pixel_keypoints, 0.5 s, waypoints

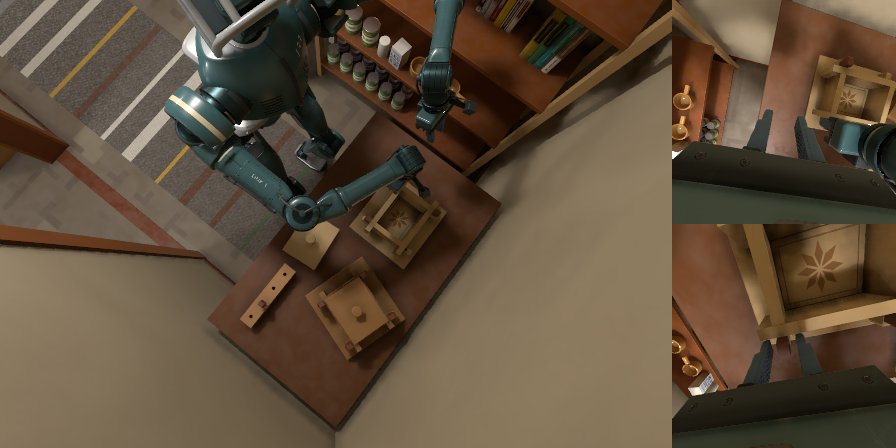R 188 -131 1084, 1 14 99, -62 78 -10, 33. L 277 -254 977, 24 36 90, -62 77 -14, 32. Base. Camera 1152, 0 -13 -99

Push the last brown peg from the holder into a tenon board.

R567416459564423464554444463 L598320500 B500500500
